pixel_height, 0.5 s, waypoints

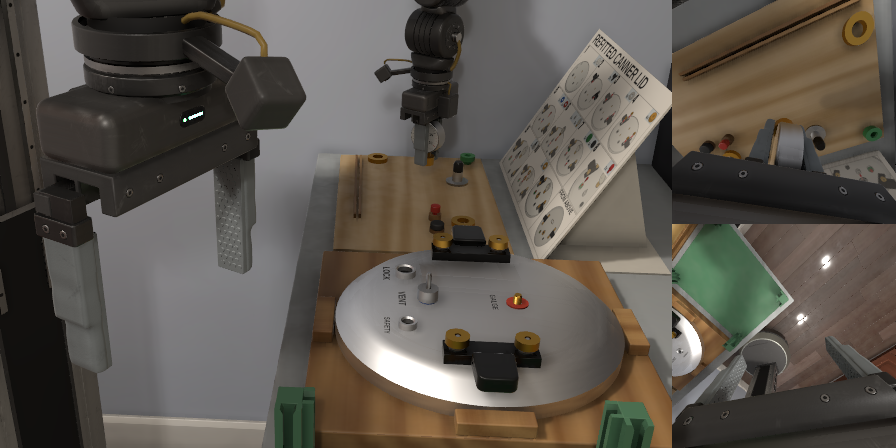R -89 231 394, 0 100 0, -50 0 -86, 110. L 164 492 1313, 0 100 0, 59 0 80, 27. Base. Camera 567, 1 43 90, 100 -2 0

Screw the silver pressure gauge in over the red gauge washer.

R168293335 L458182109500553500490 B500500500
